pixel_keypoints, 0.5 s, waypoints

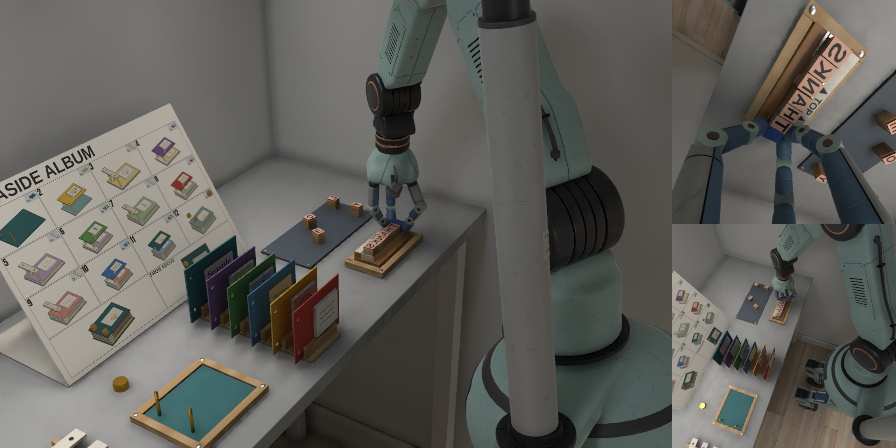R 102 -8 1493, 3 84 54, -87 -25 43, 15, tips 0 -29 147, 7 4 147, -8 4 147. Base. Camera 779, -2 -87 -49

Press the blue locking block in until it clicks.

R555406500565497499544488501t500494500i502501500m498501500 B499500500
